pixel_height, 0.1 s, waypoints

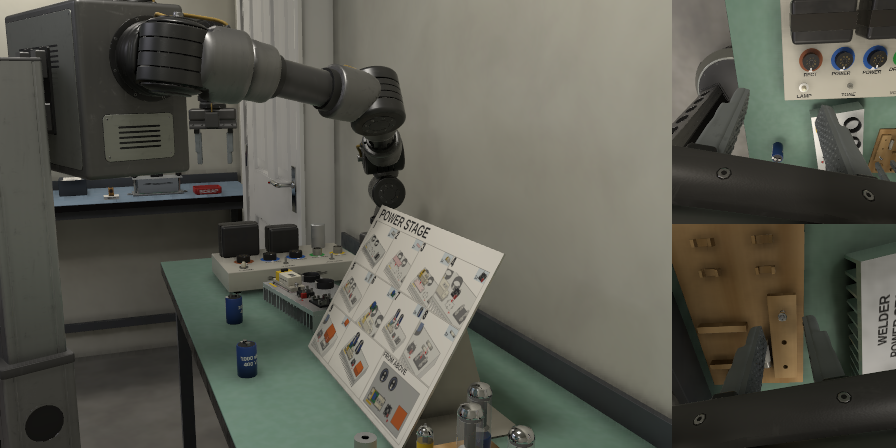R 106 434 1501, 0 100 0, -87 1 -48, 33. L -294 178 1730, 0 100 0, 100 0 8, 60. Base. Camera 490, 0 19 98, 100 1 0

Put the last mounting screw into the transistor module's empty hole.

R386295033500500500490 L214158312500500500500 B500500500
